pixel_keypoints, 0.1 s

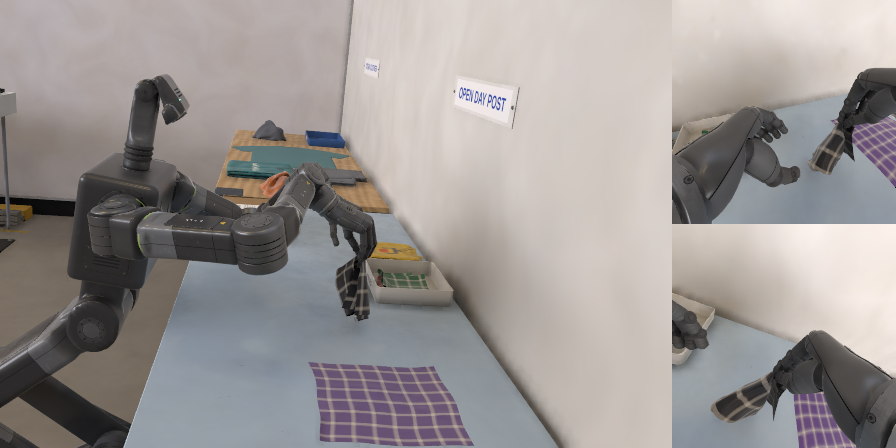R 62 70 1467, 15 92 37, 97 -7 -22, 0, tips 14 42 124, 23 49 125, 4 50 126, -13 47 122, -27 49 109. L 37 43 1596, 4 93 -38, -100 3 -4, 56, tips 14 -12 125, 22 -82 125, 4 -83 125, -13 -83 122, -28 -85 109. Base. Camera 674, 10 -96 -28

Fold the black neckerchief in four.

R518474502520545501531544498t504531484i496482491m501490495r500501500l500500500 L511466501498527496530526498t500500500i500500500m500500500r500500500l500500500
